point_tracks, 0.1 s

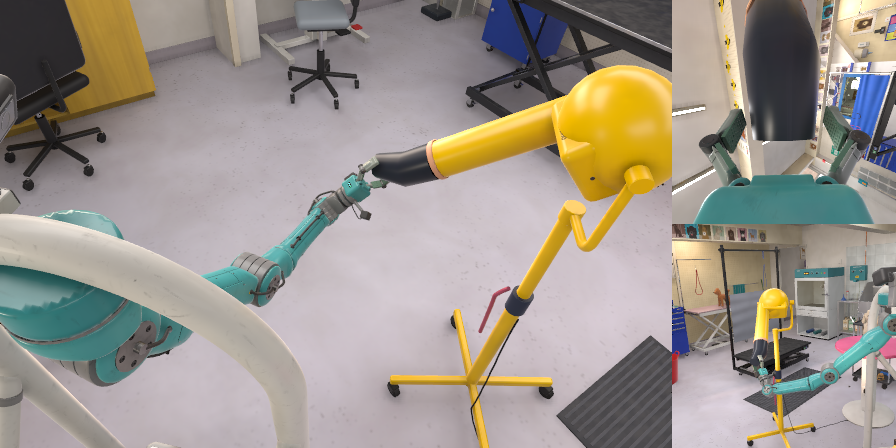R 143 -163 1288, 76 -54 -35, 56 27 79, 96. Camera 1819, 3 -67 -74
0: (352.5, 190.0, 1.330)
1: (375.3, 158.2, 1.242)
2: (394.3, 173.2, 1.333)

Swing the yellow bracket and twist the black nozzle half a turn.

0: (341.3, 200.3, 1.340)
1: (362.9, 169.8, 1.251)
2: (383.0, 183.9, 1.342)
